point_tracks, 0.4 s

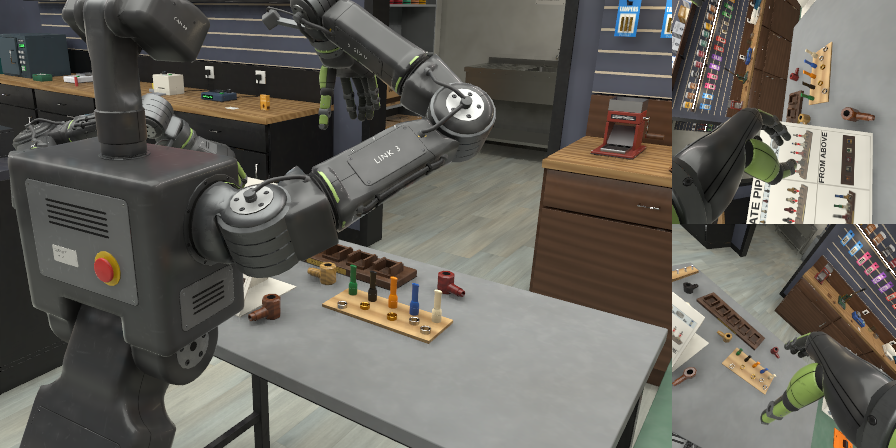R 8 -191 1112, -1 94 33, 50 -28 82, 96, tips 15 -12 123, 21 106 124, 4 106 125, -13 107 122, -28 104 102. L -239 -61 1292, -1 70 71, -99 8 -8, 30, tips 15 -25 124, 23 -70 125, 6 -70 125, -10 -40 66, -22 -39 59. Base. Camera 642, 1 -94 -34
0: (340.3, 47.6, 1.072)
1: (322.9, 121.8, 1.065)
2: (355.1, 112.4, 1.159)
3: (0.015, -0.012, 0.123)
4: (0.021, 0.106, 0.124)
5: (0.004, 0.106, 0.125)
6: (-0.013, 0.107, 0.122)
7: (-0.028, 0.104, 0.102)
10: (212.9, 148.4, 1.206)
11: (208.6, 194.5, 1.290)
12: (232.6, 192.8, 1.294)
13: (0.015, -0.025, 0.124)
14: (0.023, -0.070, 0.125)
15: (0.006, -0.070, 0.125)
16: (-0.010, -0.040, 0.066)
17: (-0.022, -0.039, 0.059)
base: (0.000, 0.000, 0.000)

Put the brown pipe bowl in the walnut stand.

0: (340.4, 47.6, 1.072)
1: (322.9, 121.8, 1.065)
2: (355.2, 112.4, 1.159)
10: (216.0, 178.8, 1.200)
11: (219.9, 218.2, 1.296)
12: (244.1, 218.6, 1.286)
13: (0.015, -0.023, 0.124)
14: (0.023, -0.071, 0.125)
15: (0.006, -0.071, 0.125)
17: (-0.021, -0.039, 0.059)
